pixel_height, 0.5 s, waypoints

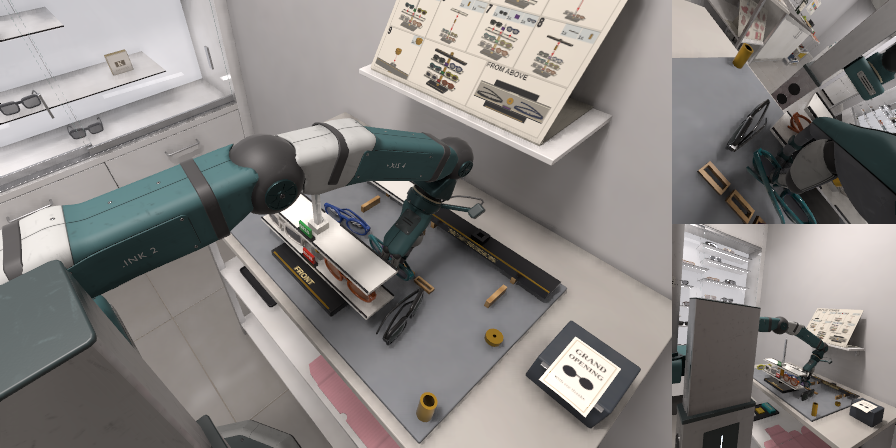R 102 629 502, -6 99 14, -72 5 -69, 2, tips 15 38 124, 21 56 125, 3 54 126. Base. Camera 712, -2 71 70, 100 3 0

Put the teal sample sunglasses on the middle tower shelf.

R400234160502498496498t500508498i500494498m501496498 B500500500
